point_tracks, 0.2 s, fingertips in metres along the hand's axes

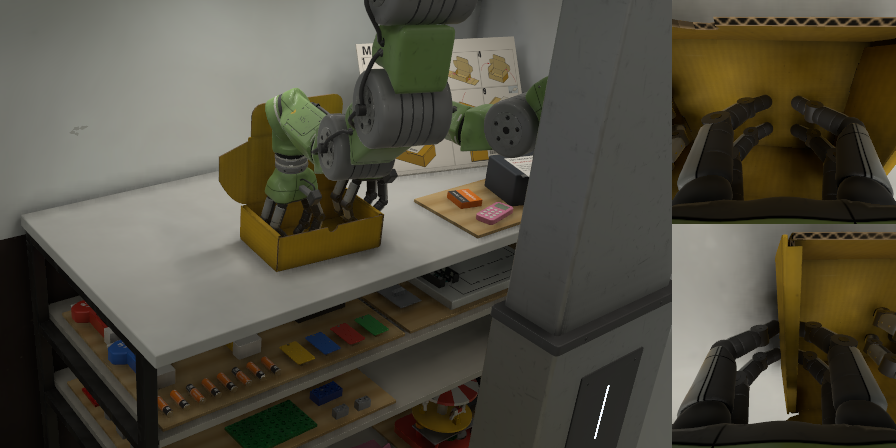R 39 -11 1799, -18 90 39, -83 8 -56, 5, tips 18 -10 144, 18 11 144, -18 11 144, -18 -10 144. L -83 25 1725, -1 86 51, -85 26 -46, 20, tips 19 15 143, 18 -21 146, -18 -21 147, -18 16 144. Base. Camera 826, 8 -89 -45
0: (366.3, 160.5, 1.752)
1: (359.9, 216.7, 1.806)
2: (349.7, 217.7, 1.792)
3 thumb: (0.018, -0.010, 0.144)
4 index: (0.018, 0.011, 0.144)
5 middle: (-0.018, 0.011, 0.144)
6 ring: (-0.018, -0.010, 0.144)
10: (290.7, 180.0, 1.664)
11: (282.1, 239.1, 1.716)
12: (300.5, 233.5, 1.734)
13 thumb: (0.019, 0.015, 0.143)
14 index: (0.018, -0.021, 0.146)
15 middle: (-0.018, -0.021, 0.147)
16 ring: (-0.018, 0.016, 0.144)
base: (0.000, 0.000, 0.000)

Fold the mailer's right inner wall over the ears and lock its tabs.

0: (366.0, 160.5, 1.753)
1: (359.9, 216.7, 1.807)
2: (349.0, 217.7, 1.792)
3 thumb: (0.018, -0.011, 0.144)
4 index: (0.018, 0.012, 0.144)
5 middle: (-0.018, 0.012, 0.144)
6 ring: (-0.018, -0.011, 0.144)
10: (290.6, 186.9, 1.667)
11: (281.3, 246.2, 1.717)
12: (302.1, 239.6, 1.738)
13 thumb: (0.019, 0.021, 0.146)
14 index: (0.018, -0.020, 0.146)
16 ring: (-0.018, 0.021, 0.146)
base: (0.000, 0.000, 0.001)
